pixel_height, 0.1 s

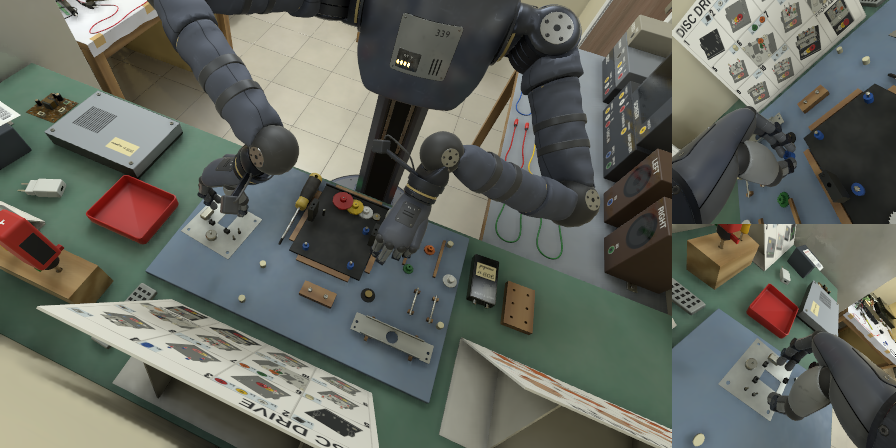R -151 598 409, 1 100 0, -92 0 39, 39, tips 15 20 124, 24 74 125, 7 74 125, -10 40 66, -22 39 59. L 157 624 340, -4 100 -5, 48 6 88, 5, tips 16 -35 124, 24 -55 125, 7 -55 126, -10 -43 56, -22 -42 51. Camera 708, 9 84 54, 99 -10 0

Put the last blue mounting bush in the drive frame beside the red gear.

R226205110500500500499t500500500i500500500m500499500r500501499l500501500 L365232092500483499495t499492498i499503499m499505498r500500500l501501501
